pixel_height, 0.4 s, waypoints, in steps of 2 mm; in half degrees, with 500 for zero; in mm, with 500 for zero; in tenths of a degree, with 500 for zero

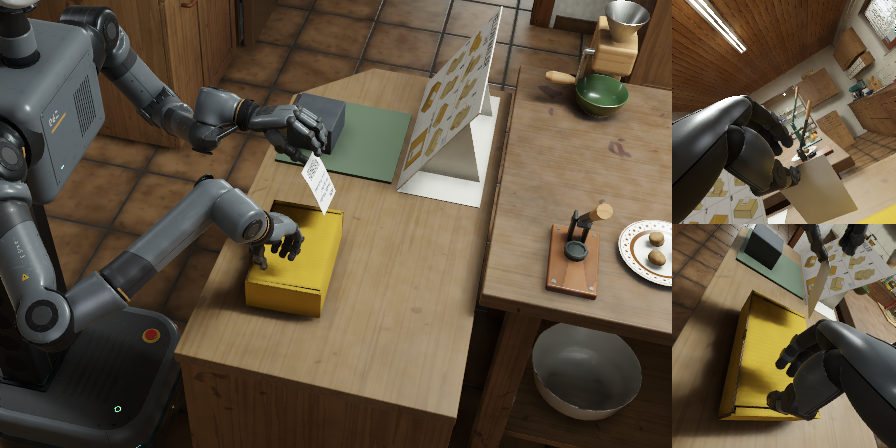R -74 1258 1133, 0 100 -3, 57 2 82, 30, tips 17 24 124, 26 70 125, 6 70 124, -15 71 121. L -4 1148 1312, 71 63 -33, -62 77 12, 25, tips 16 -25 124, 25 -66 124, 6 -66 125, -14 -66 121. Base. Camera 2179, 3 72 70, 100 -4 0

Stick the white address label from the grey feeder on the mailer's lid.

R272268455492476509501t500500500i500500501m500501501r500500500 L304170514499495500500t500500501i500500500m500500500r500500500 B500500500
